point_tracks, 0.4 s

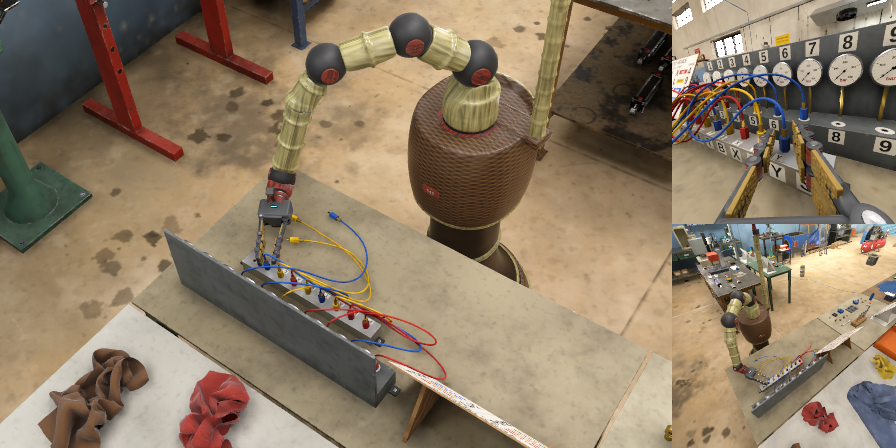R -190 90 2201, -11 83 -55, -99 -4 14, 28. Base. Camera 1792, -6 -65 -76
0: (272.9, 219.6, 2.266)
1: (274.6, 255.9, 2.197)
2: (257.7, 255.1, 2.204)
base: (0.000, 0.000, 0.000)

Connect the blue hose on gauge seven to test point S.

0: (274.7, 191.0, 2.286)
1: (279.1, 227.3, 2.224)
2: (262.3, 227.2, 2.229)
